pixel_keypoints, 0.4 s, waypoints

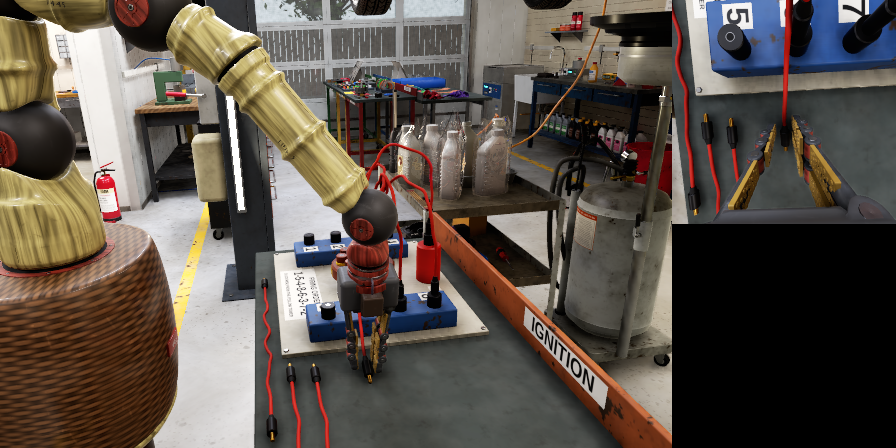R 51 230 882, 1 87 50, 99 -7 12, 25. Base. Camera 548, -4 -94 -34

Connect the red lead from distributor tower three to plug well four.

R530615499522697502534696498 B500500500
